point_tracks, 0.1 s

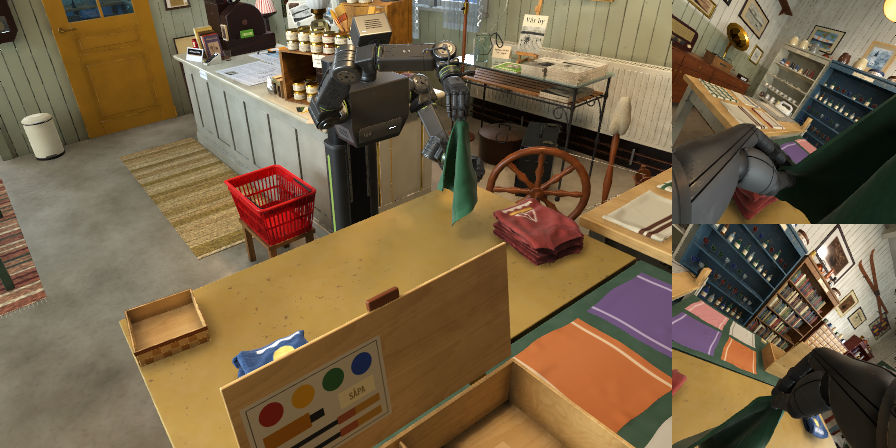R 353 -297 1411, 10 98 19, 7 18 -98, 0, tips 13 34 105, 18 44 106, 4 42 105, -11 39 102, -23 39 92. L 427 -148 1543, 3 70 -72, -99 14 9, 0, tips 10 -33 105, 18 -44 106, 3 -42 107, -10 -38 102, -23 -39 92. Base. Camera 888, -8 -85 -52
0: (459.4, 71.8, 1.389)
1: (460.5, 116.4, 1.421)
2: (462.7, 116.2, 1.401)
3: (0.013, 0.034, 0.105)
4: (0.018, 0.044, 0.106)
5: (0.004, 0.042, 0.105)
6: (-0.011, 0.039, 0.102)
7: (-0.023, 0.039, 0.092)
10: (466.5, 151.0, 1.629)
11: (471.7, 174.9, 1.544)
12: (478.4, 174.0, 1.542)
13: (0.010, -0.033, 0.105)
14: (0.018, -0.044, 0.106)
15: (0.003, -0.042, 0.107)
16: (-0.010, -0.038, 0.102)
17: (-0.023, -0.039, 0.092)
base: (0.000, 0.000, 0.000)

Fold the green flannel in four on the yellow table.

0: (456.4, 72.9, 1.387)
1: (457.9, 117.5, 1.420)
2: (460.4, 117.3, 1.400)
3: (0.020, 0.074, 0.077)
4: (0.015, 0.019, 0.093)
5: (0.004, 0.030, 0.098)
7: (-0.023, 0.040, 0.091)
10: (468.3, 148.4, 1.626)
11: (472.1, 173.8, 1.546)
12: (478.8, 172.7, 1.543)
13: (0.019, -0.074, 0.078)
14: (0.015, -0.020, 0.093)
15: (0.005, -0.027, 0.098)
16: (-0.010, -0.039, 0.102)
